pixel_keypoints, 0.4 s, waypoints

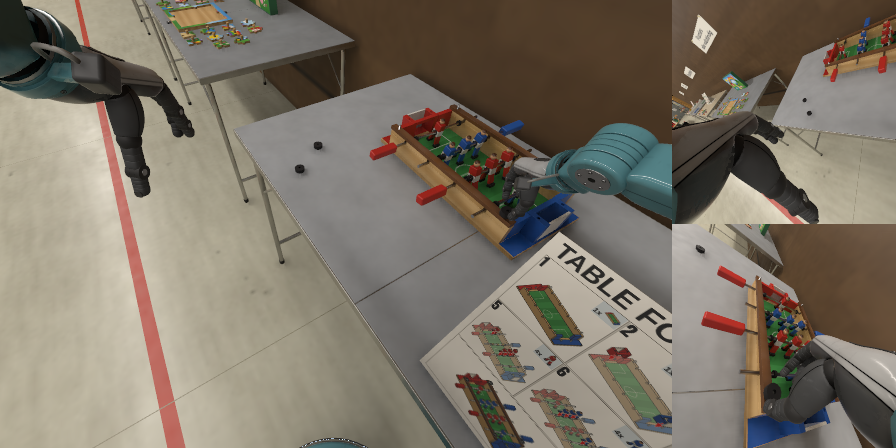R 347 -40 601, 0 63 77, 13 -77 63, 25, tips 15 19 124, 15 75 126, 6 43 74. L -214 -87 376, 0 65 76, -8 76 -65, 96, tips 15 12 123, 21 -106 124, 4 -106 125. Base. Camera 555, 0 -63 -77

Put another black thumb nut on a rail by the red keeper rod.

R680391471659480473644453479t500498500i500501500m500500500 L275239500 B500500500
